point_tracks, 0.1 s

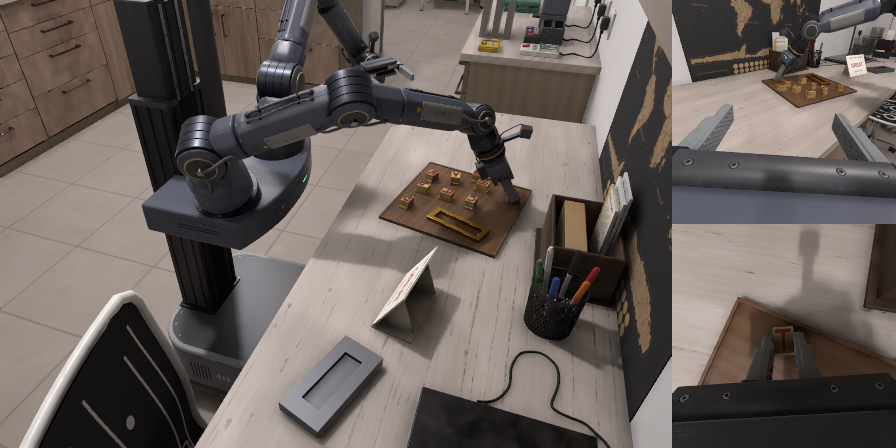R 425 -75 1205, 53 70 47, -8 60 -80, 21. L 177 -438 1518, 44 59 -67, -90 31 -32, 110. Base. Camera 1450, -1 -80 -60
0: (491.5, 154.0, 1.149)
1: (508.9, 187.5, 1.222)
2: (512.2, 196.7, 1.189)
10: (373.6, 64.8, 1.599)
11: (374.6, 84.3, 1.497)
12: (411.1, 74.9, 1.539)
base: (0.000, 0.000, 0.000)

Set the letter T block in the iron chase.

0: (492.3, 150.5, 1.142)
1: (510.6, 186.7, 1.206)
2: (512.2, 191.2, 1.190)
